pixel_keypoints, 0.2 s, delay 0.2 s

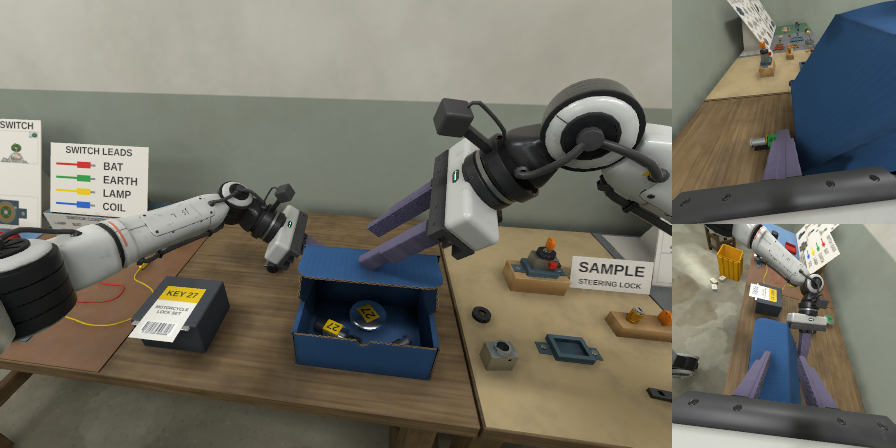R 55 27 434, -57 41 71, 26 -72 64, 49. L 23 93 635, 81 50 30, -4 56 -83, 0. Base. Camera 1323, 0 -83 -56

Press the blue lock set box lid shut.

R604493521532575524541521515 L461527500510576495510563504 B500500500
